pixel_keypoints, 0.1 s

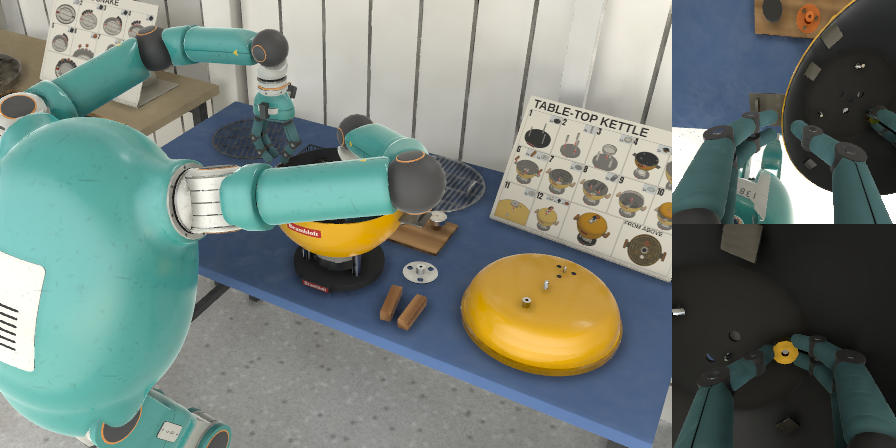R 43 24 1492, 2 82 56, 42 51 -75, 17, tips 0 -18 144, 12 15 146, -12 17 146. L -123 -145 1531, 2 83 56, 87 26 -41, 14, tips 0 16 145, 12 -15 146, -12 -15 146. Base. Camera 987, -1 -82 -57

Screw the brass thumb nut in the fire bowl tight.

R520440499519511496520520503t500523489i500483492m500481492 L437318500449399499433393501t500500500i500500500m500499500 B500500500
